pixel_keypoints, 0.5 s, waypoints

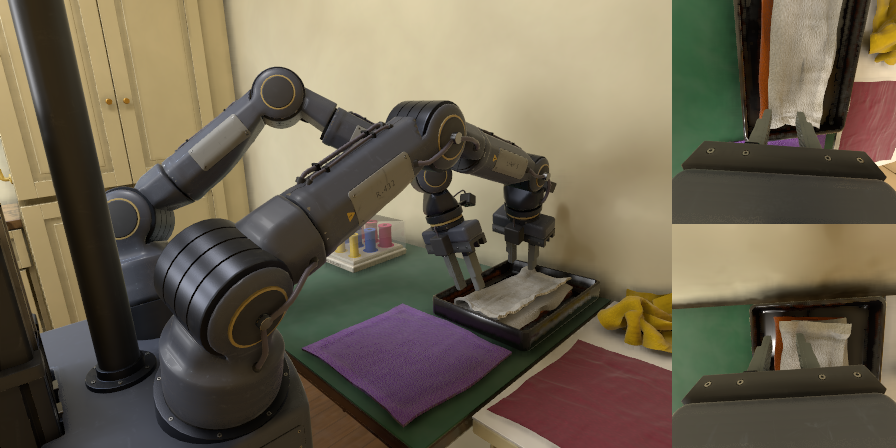R 408 79 909, 23 80 55, 66 29 -70, 34. L 259 115 807, 37 92 12, 53 -10 -84, 34. Base. Camera 412, -7 -96 -27

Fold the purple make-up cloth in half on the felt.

R659456498649520497672530497 L583471495615557495594557496 B500500500
